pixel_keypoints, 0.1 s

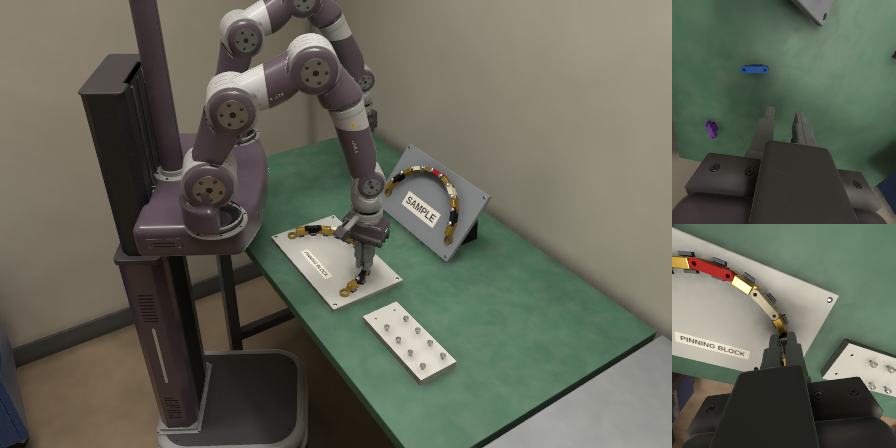R 65 87 1322, -1 81 58, 88 28 -38, 10. L 63 -206 1650, -1 81 59, -77 37 -52, 26. Base. Camera 1753, 1 -81 -59

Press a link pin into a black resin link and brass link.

R529496504523557503531561505 L522334500
